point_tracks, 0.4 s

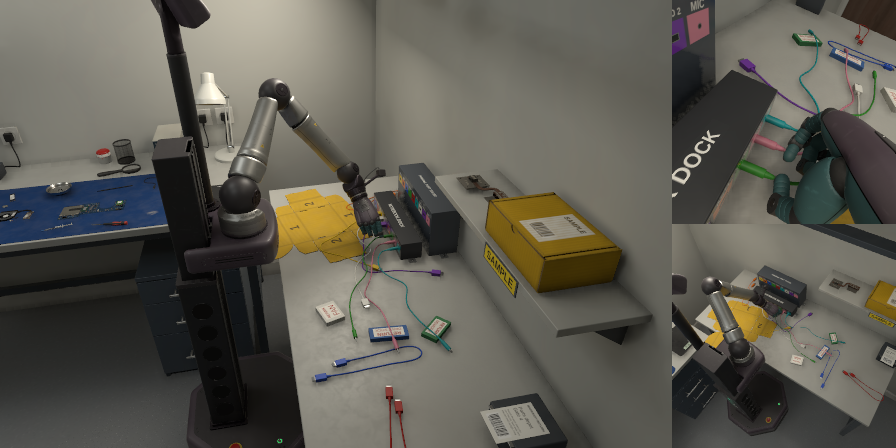R 149 35 1685, 36 78 52, 18 49 -86, 5, tips 18 33 106, 18 63 109, 6 43 74, -10 40 66, -22 40 59. Base. Camera 1819, -4 -85 -53
0: (367.4, 205.3, 1.623)
1: (378.0, 231.5, 1.695)
2: (379.9, 235.3, 1.674)
3: (0.018, 0.033, 0.106)
4: (0.018, 0.063, 0.109)
5: (0.006, 0.043, 0.074)
6: (-0.010, 0.040, 0.066)
7: (-0.022, 0.040, 0.059)
base: (0.000, 0.000, 0.000)

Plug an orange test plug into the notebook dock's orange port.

0: (358.3, 202.8, 1.608)
1: (369.3, 228.9, 1.683)
2: (370.9, 232.6, 1.662)
3: (0.017, 0.033, 0.106)
4: (0.018, 0.061, 0.108)
7: (-0.021, 0.040, 0.060)
